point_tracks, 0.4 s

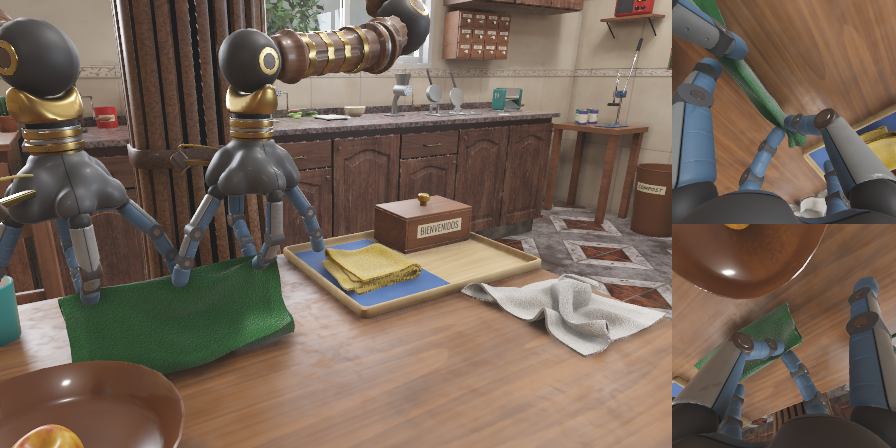R -321 86 599, 2 95 32, -62 -24 75, 2, tips 0 -13 175, 124 0 174, 0 8 173, -116 0 177. L -122 52 704, -2 96 29, -62 -24 74, 5, tips 0 14 176, 116 0 177, 0 -11 174, -116 0 177. Base. Camera 389, 0 -95 -30
0: (66.8, 199.9, 0.561)
1: (88.1, 292.5, 0.591)
2: (84.3, 286.6, 0.607)
3: (0.000, -0.013, 0.175)
4: (0.124, 0.000, 0.174)
5: (0.000, 0.008, 0.173)
6: (-0.116, 0.000, 0.177)
10: (252.5, 179.6, 0.670)
11: (250.8, 255.1, 0.714)
12: (258.9, 259.9, 0.695)
13: (0.000, 0.014, 0.176)
14: (0.116, 0.000, 0.177)
15: (0.000, -0.011, 0.174)
16: (-0.116, 0.000, 0.177)
base: (0.000, 0.000, 0.000)

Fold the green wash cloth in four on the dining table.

0: (68.0, 205.5, 0.588)
1: (88.2, 293.4, 0.620)
2: (84.9, 288.2, 0.634)
3: (0.000, -0.008, 0.172)
4: (0.129, 0.000, 0.171)
5: (0.000, 0.001, 0.169)
10: (245.2, 184.9, 0.697)
11: (245.0, 257.7, 0.740)
12: (251.2, 261.4, 0.725)
13: (0.000, 0.007, 0.172)
15: (0.000, -0.002, 0.169)
16: (-0.116, 0.000, 0.176)
